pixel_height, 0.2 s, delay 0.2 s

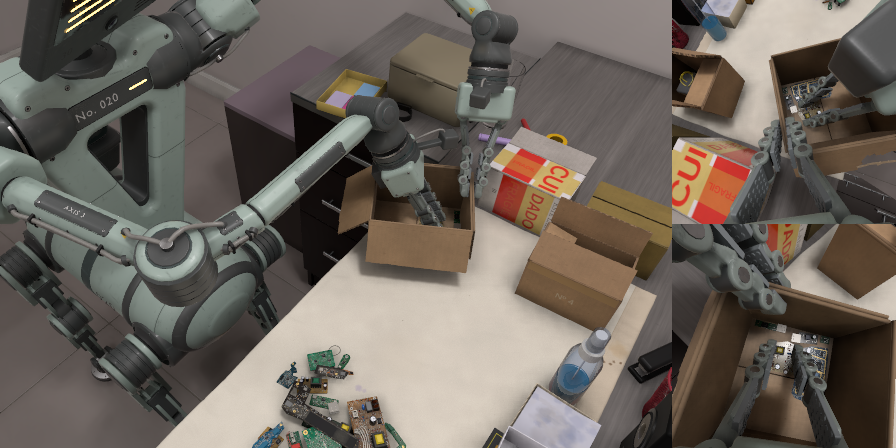R 169 697 640, 48 88 -5, -10 0 -99, 25. L 223 637 664, -8 85 -52, -99 0 15, 8. Camera 724, 0 74 67, 100 0 0

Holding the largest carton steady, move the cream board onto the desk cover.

R428203066500500500494 L471184088500500500501
